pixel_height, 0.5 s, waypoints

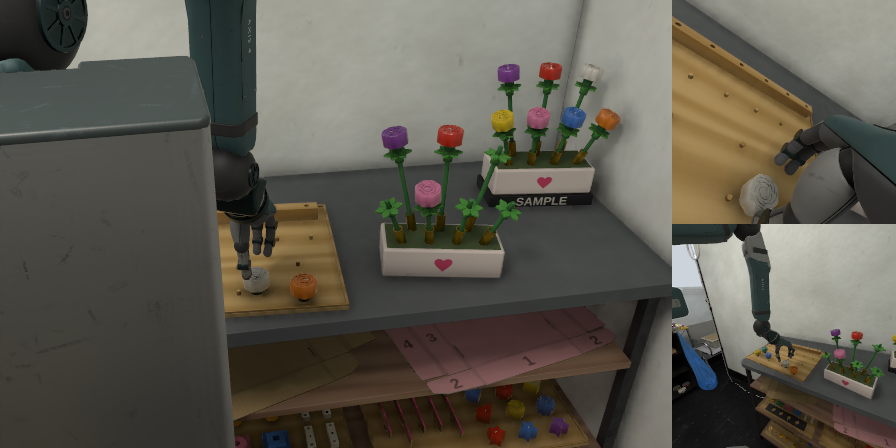R -114 597 894, 0 100 0, 27 0 96, 50, tips 15 14 124, 24 80 126, 6 80 125. Base. Camera 669, 1 51 86, 100 -2 0

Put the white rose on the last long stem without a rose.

R255274042500500500490t500506500i500495500m500495500 B500500500
